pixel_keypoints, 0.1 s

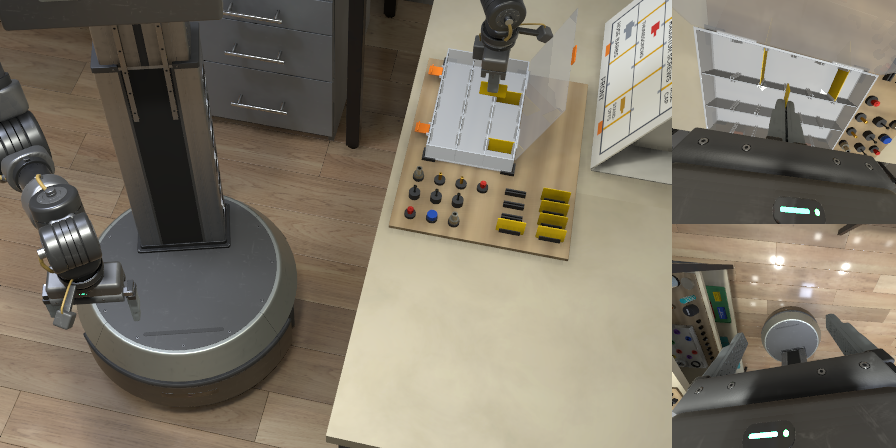R -383 146 1600, -1 57 82, -100 6 -5, 110. L 311 -275 1962, 5 58 81, -22 80 -56, 1. Base. Camera 1554, 1 -57 -82

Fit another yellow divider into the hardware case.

R248575500 L656197517652267517652260515 B500500500
